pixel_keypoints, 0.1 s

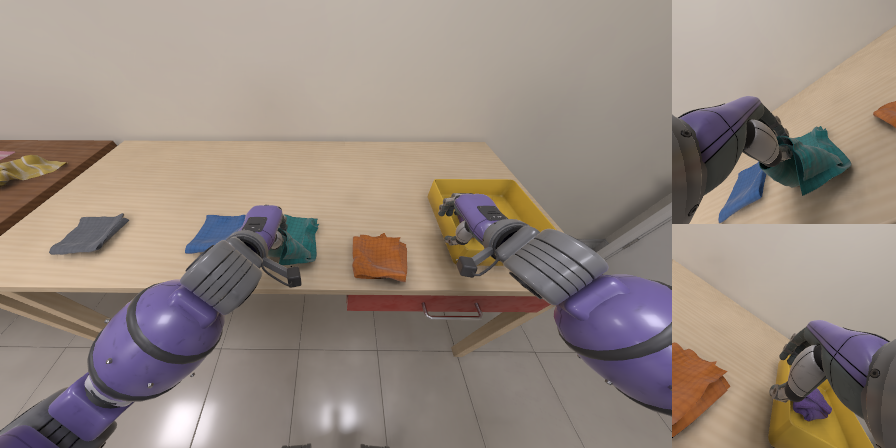R 242 2 486, -1 27 96, 0 -96 27, 44, tips 15 17 124, 21 76 125, 4 76 125, -12 77 122. L -123 25 495, 0 31 95, 0 95 -31, 0, tips 16 -40 123, 22 -55 125, 4 -55 125, -13 -50 122. Base. Head 0 48. Camera 1291, 0 -67 -74

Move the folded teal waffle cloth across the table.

R645473500612520502608482498t500500500i500500500m500501500r500501500 L428481512443517508444508505t501493497i500504498m500502499r500499500
